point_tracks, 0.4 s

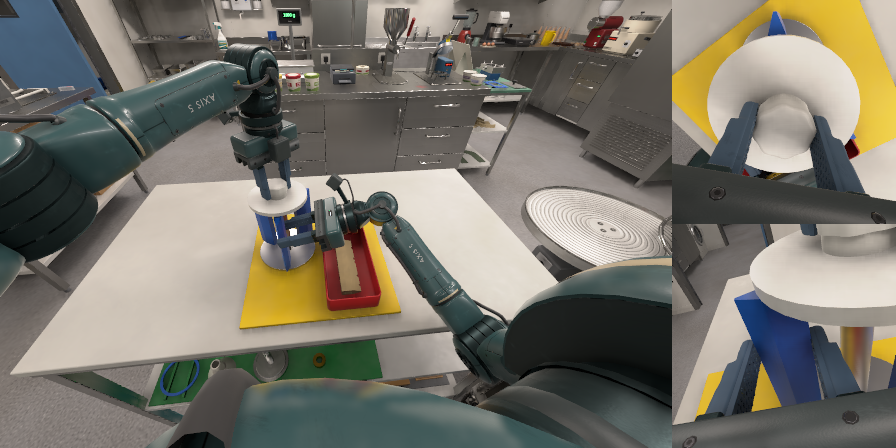R -109 21 516, -97 24 9, -10 -68 73, 41. L -124 -75 503, 0 73 68, 65 -52 56, 42. Base. Camera 1364, 0 -74 -68
0: (338.5, 218.9, 0.505)
1: (282.8, 243.5, 0.494)
2: (284.4, 223.0, 0.539)
10: (263.4, 128.7, 0.421)
11: (286.6, 180.3, 0.520)
12: (262.8, 193.5, 0.485)
base: (0.000, 0.000, 0.000)

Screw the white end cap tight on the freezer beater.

0: (338.6, 219.5, 0.505)
1: (283.2, 242.5, 0.498)
2: (284.5, 225.2, 0.536)
10: (263.5, 129.0, 0.420)
11: (287.8, 186.8, 0.503)
12: (262.5, 186.6, 0.503)
